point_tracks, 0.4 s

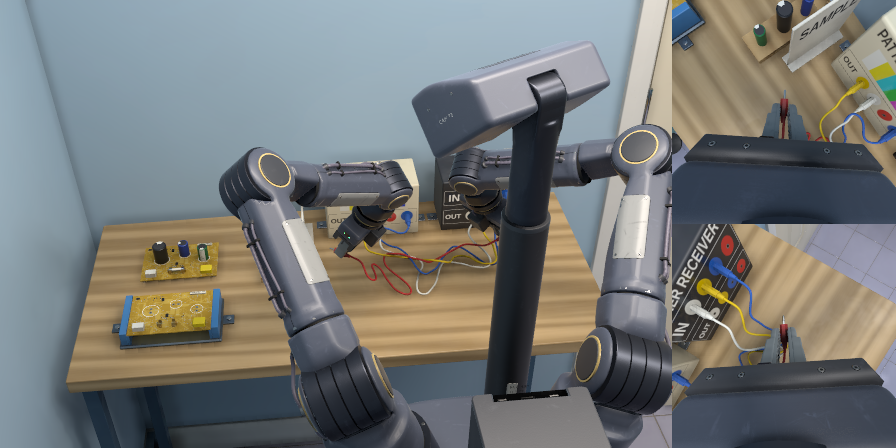R 334 15 1685, 41 50 76, 63 45 -63, 11. L 16 49 1679, -36 53 77, 59 -51 63, 11. Base. Camera 1165, -4 -79 -61
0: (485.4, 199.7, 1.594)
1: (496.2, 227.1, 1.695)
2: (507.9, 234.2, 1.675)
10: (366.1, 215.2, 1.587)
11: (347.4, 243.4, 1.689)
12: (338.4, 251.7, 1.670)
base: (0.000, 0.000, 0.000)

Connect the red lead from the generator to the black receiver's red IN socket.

0: (521.3, 185.0, 1.605)
1: (516.7, 210.3, 1.715)
2: (529.2, 212.8, 1.707)
10: (388.6, 199.1, 1.609)
11: (381.3, 224.0, 1.720)
12: (370.0, 227.5, 1.712)
